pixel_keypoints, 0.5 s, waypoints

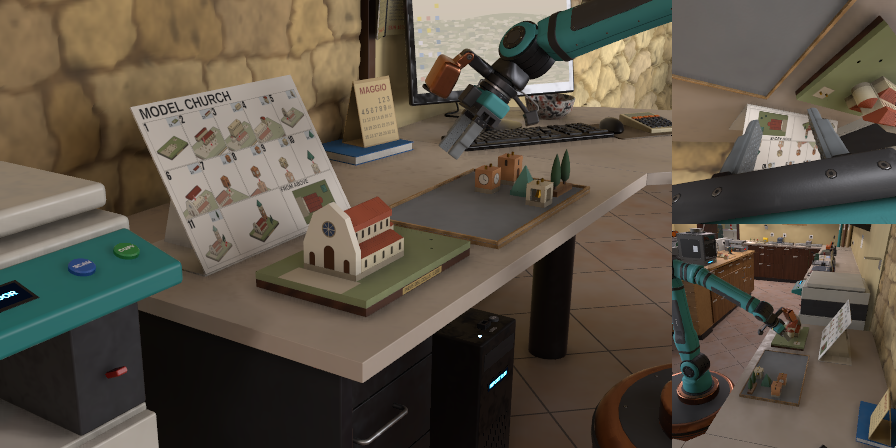R 214 -142 1671, -61 78 14, 16 29 -94, 54. Camera 535, -1 -95 -31

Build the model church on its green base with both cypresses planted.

R704309580666366597659376604
